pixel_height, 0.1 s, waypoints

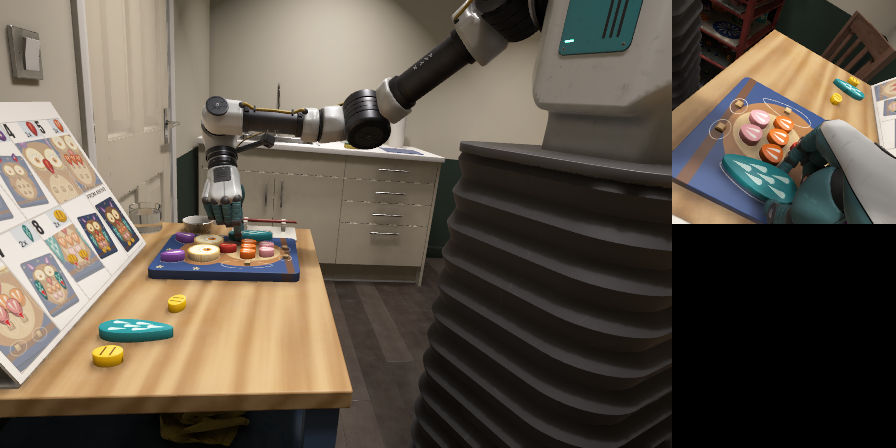R -176 267 784, 20 98 4, 15 1 -99, 17, tips 15 24 124, 15 67 125, 6 45 63, -10 43 56, -22 42 51. Base. Camera 305, 3 28 96, 100 -9 0

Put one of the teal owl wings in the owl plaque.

R238233034500500500486t500509498i501491498m500500500r500499500l500500500 B500499500
